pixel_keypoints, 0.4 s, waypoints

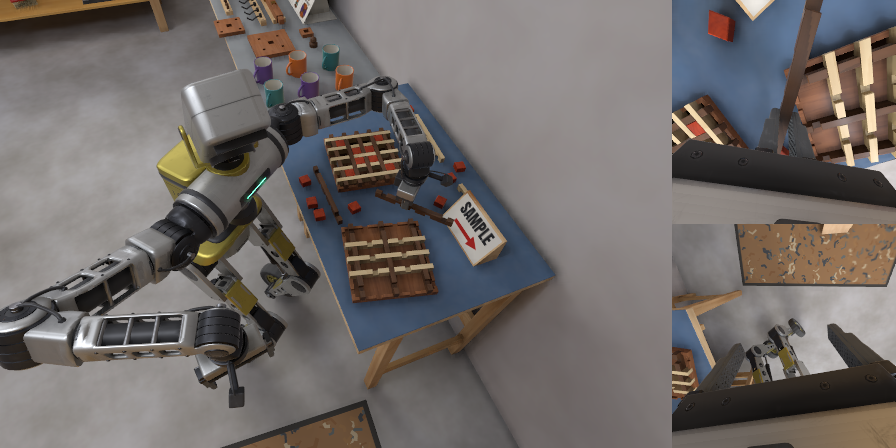R -186 280 760, -3 56 83, -86 41 -31, 110. L 203 -62 1111, 1 50 87, -45 78 -44, 13. Base. Camera 983, 3 -56 -83

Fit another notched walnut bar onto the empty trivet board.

L572455482566493487571487479 B500500500
